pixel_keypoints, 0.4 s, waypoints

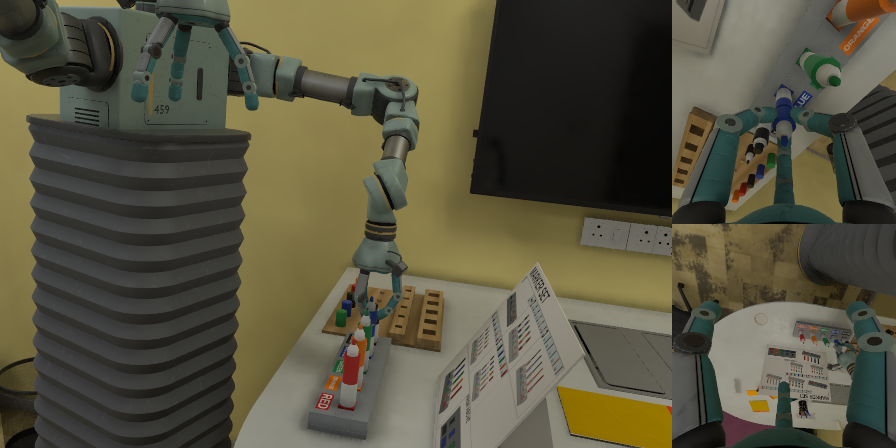R -192 -171 775, -9 97 22, 52 -14 84, 142, tips 0 -82 147, 71 41 147, -71 41 147. L 69 171 1149, -10 97 22, -61 11 -79, 20, tips 0 17 146, 14 -9 146, -18 -10 146. Base. Camera 534, 9 -97 -21

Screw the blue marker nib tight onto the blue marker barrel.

R358163500305301500395310500 L539541500526627514539629486t500491496i488506494m512507494 B500500500
